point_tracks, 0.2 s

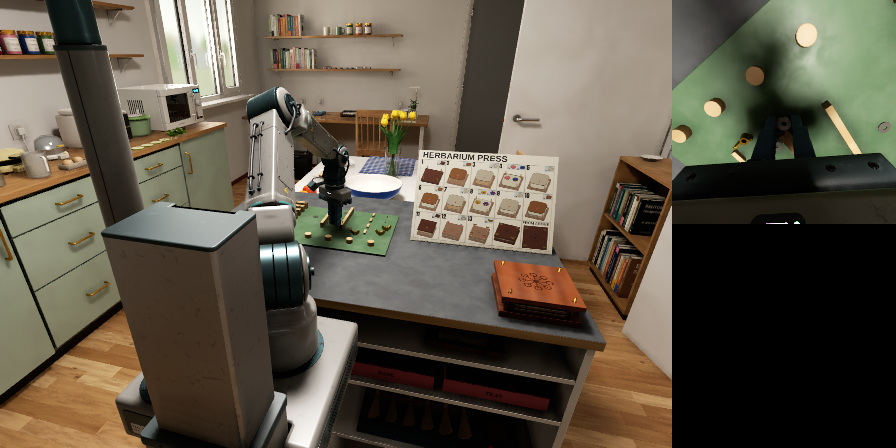R -3 -9 1254, 1 91 42, -68 -30 67, 17. Base. Camera 560, -1 -91 -42
0: (333.7, 186.3, 1.204)
1: (337.8, 222.0, 1.242)
2: (330.4, 218.7, 1.267)
base: (0.000, 0.000, 0.000)

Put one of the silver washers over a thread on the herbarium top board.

0: (345.7, 185.9, 1.165)
1: (348.6, 222.5, 1.205)
2: (342.4, 219.7, 1.225)
